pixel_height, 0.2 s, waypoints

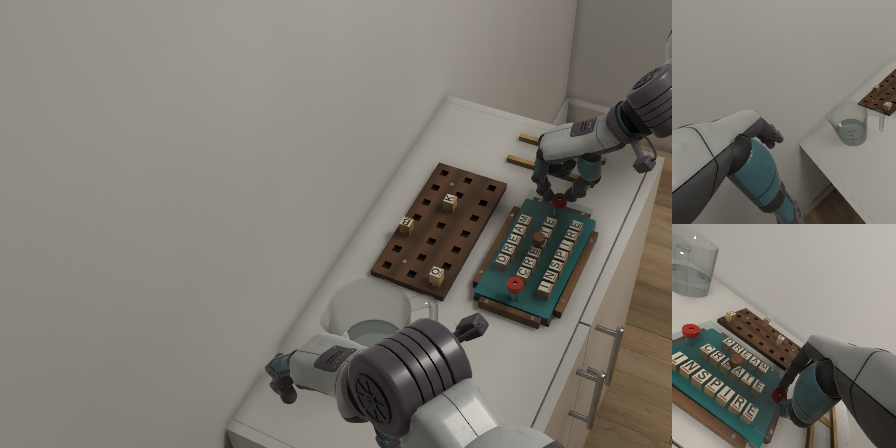R 261 1173 1056, -5 100 1, -92 -5 39, 3, tips 14 41 152, 25 75 155, 9 55 87. L -77 936 529, -1 100 -1, 76 0 -65, 119, tips 22 14 152, 30 -130 154, 6 -130 154. Camera 1242, -7 75 65, 100 9 0

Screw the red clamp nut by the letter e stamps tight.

R560193070500500500497t508503500i499496499m500500499 L344415307
